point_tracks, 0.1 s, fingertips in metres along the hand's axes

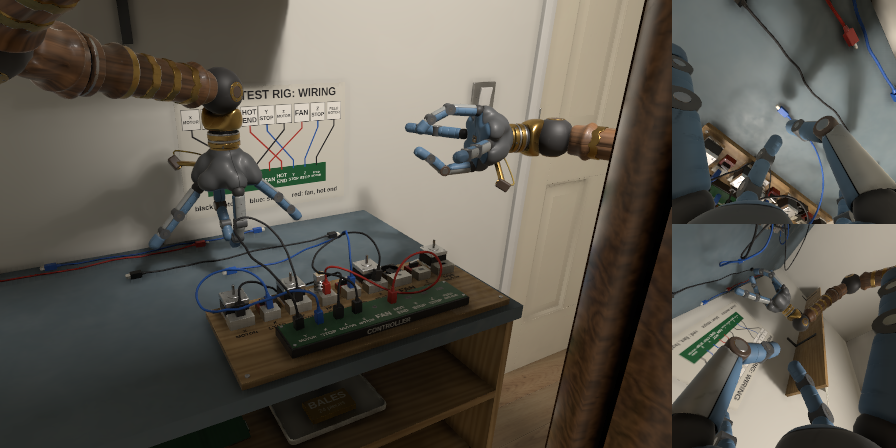R 176 -167 959, -99 5 -14, 1 -93 -37, 24, tips 0 -22 179, 146 0 157, 0 22 178, -146 0 158. L -208 23 959, -1 93 37, -52 -31 79, 15, tips 0 17 179, 146 0 158, 0 -17 179, -146 0 157. Base. Camera 451, 1 -93 -37
0: (479.0, 138.1, 0.976)
1: (421.6, 150.3, 0.967)
2: (423.2, 128.7, 0.951)
3 thumb: (0.000, -0.022, 0.179)
4 index: (0.146, 0.000, 0.157)
5 middle: (0.000, 0.022, 0.178)
6 ring: (-0.146, 0.000, 0.158)
10: (226.7, 176.9, 0.915)
11: (228.3, 231.8, 0.973)
12: (234.3, 237.5, 0.945)
13 thumb: (0.000, 0.017, 0.179)
14 index: (0.146, 0.000, 0.158)
15 middle: (0.000, -0.017, 0.179)
16 ring: (-0.146, 0.000, 0.157)
base: (0.000, 0.000, 0.000)

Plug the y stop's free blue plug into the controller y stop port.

0: (479.0, 138.2, 0.976)
1: (421.6, 150.4, 0.967)
2: (423.2, 128.7, 0.951)
3 thumb: (0.000, -0.021, 0.178)
5 middle: (0.000, 0.022, 0.179)
6 ring: (-0.145, 0.000, 0.158)
10: (226.7, 179.3, 0.917)
11: (228.2, 233.9, 0.975)
12: (234.4, 239.8, 0.947)
14 index: (0.145, 0.000, 0.158)
16 ring: (-0.146, 0.000, 0.158)
